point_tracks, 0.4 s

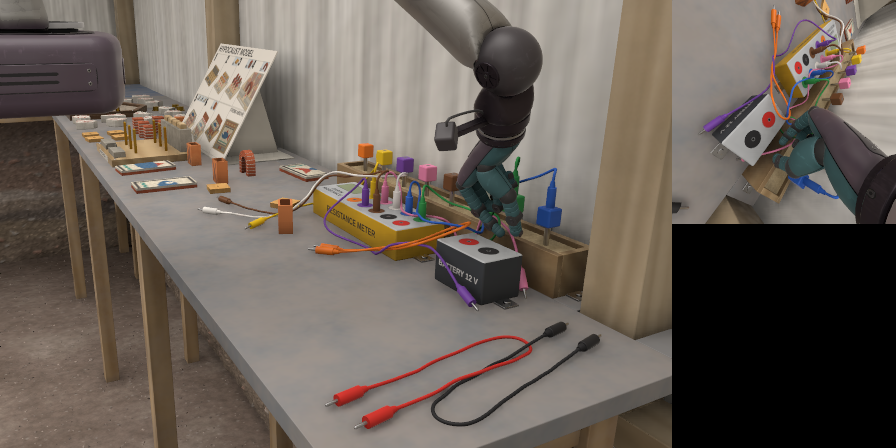R 228 5 872, 47 85 21, -46 3 89, 7, tips 15 31 124, 15 62 126, 6 44 74, -9 40 66, -22 39 59. Base. Camera 352, 1 -95 -31
0: (466.1, 148.0, 0.847)
1: (511.6, 226.3, 0.860)
2: (497.6, 226.8, 0.885)
3: (0.015, 0.031, 0.124)
4: (0.015, 0.062, 0.126)
5: (0.006, 0.044, 0.074)
6: (-0.009, 0.040, 0.066)
7: (-0.022, 0.039, 0.059)
base: (0.000, 0.000, 0.000)

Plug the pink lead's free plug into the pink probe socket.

0: (476.9, 170.8, 0.854)
1: (521.9, 248.0, 0.868)
2: (507.6, 248.0, 0.892)
3: (0.016, 0.031, 0.124)
6: (-0.010, 0.040, 0.066)
7: (-0.022, 0.039, 0.060)
